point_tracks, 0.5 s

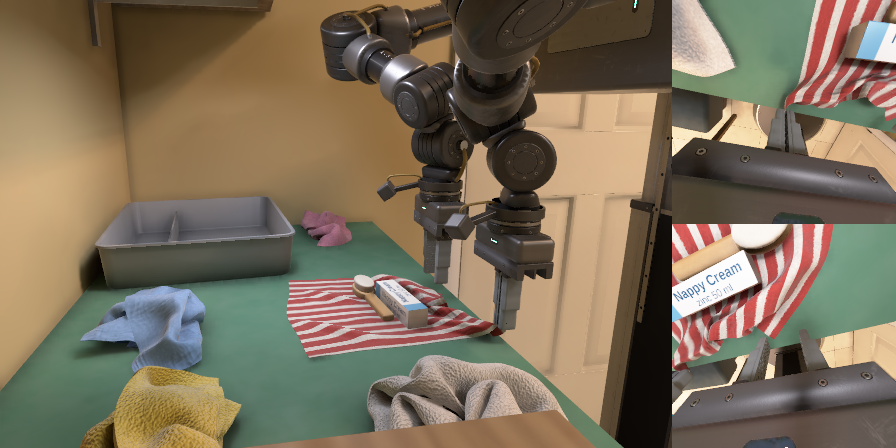R 164 77 805, 0 97 23, -15 -23 96, 42. L 221 124 639, 0 97 24, -18 -23 96, 2. Base. Camera 301, 0 -97 -24
0: (438.3, 198.3, 0.777)
1: (441.3, 276.1, 0.775)
2: (428.2, 264.0, 0.835)
10: (512.0, 228.6, 0.611)
11: (499.7, 313.9, 0.649)
12: (508.2, 320.8, 0.629)
base: (0.000, 0.000, 0.000)

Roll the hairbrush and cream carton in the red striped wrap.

0: (438.2, 212.2, 0.766)
1: (440.2, 291.2, 0.764)
2: (429.1, 277.7, 0.824)
10: (512.2, 228.6, 0.611)
11: (499.5, 313.7, 0.650)
12: (508.7, 321.2, 0.628)
